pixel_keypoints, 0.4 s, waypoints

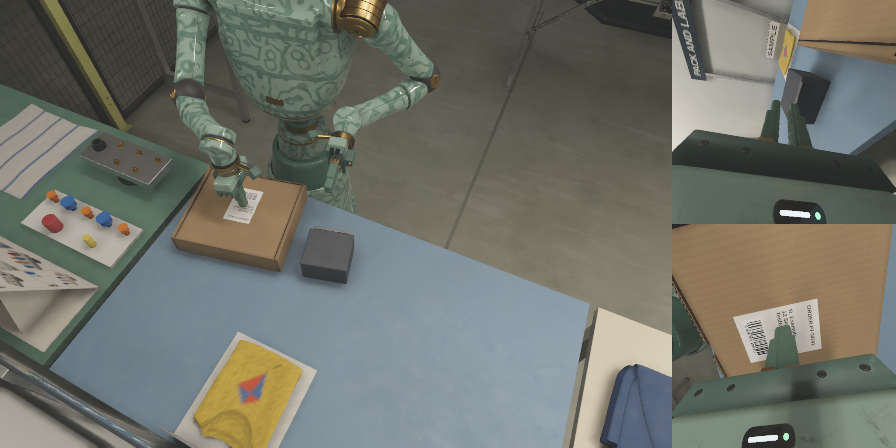R -255 -60 1226, 13 65 74, -24 75 -62, 0. L -18 -99 1189, -25 91 -34, 9 37 92, 12. Base. Camera 1060, -3 -56 -83

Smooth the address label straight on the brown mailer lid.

R397404514412449513409457513 L503386500 B500500500
